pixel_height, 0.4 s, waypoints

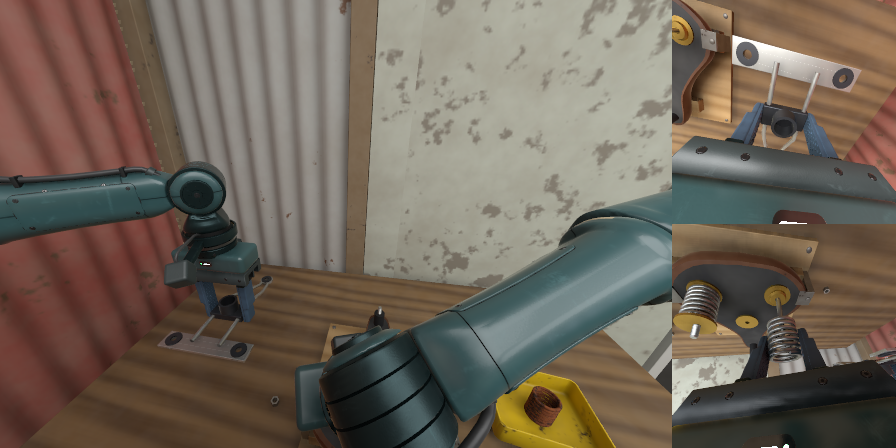R 8 317 204, -9 82 57, -99 0 -17, 38. L -176 286 300, 1 100 1, -98 0 18, 56. Base. Camera 468, 0 40 92, 100 0 0

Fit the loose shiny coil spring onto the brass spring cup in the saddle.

R341399111499500500462 L229309183499500500490 B501500500
